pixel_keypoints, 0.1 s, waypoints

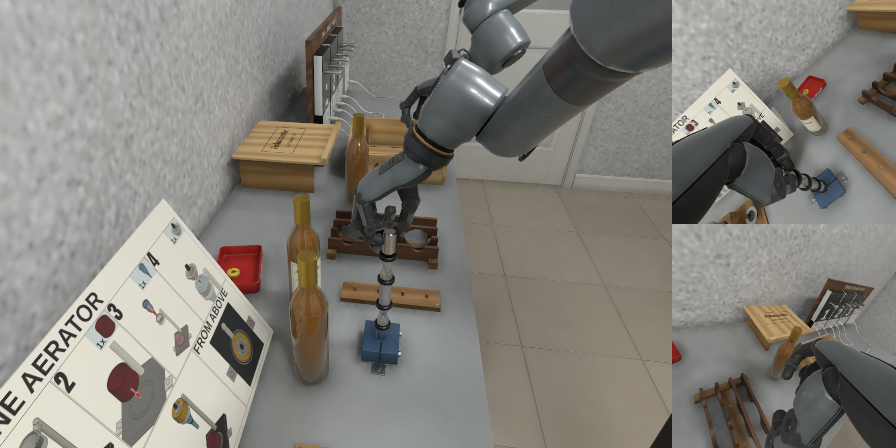R 165 -178 922, -24 88 42, -45 -48 75, 23, tips 17 19 108, 26 74 109, 6 44 75, -13 40 66. L 80 12 682, 16 85 51, 97 -4 -24, 6, tips 19 -37 123, 24 -56 123, 6 -64 124, -13 -41 64. Camera 616, 1 -84 -54

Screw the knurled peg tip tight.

R602271500590370497575357502t500500500i500501500m500500500r500500500 L542397502557513496544511499t501480492i499505498m500509496r500500498
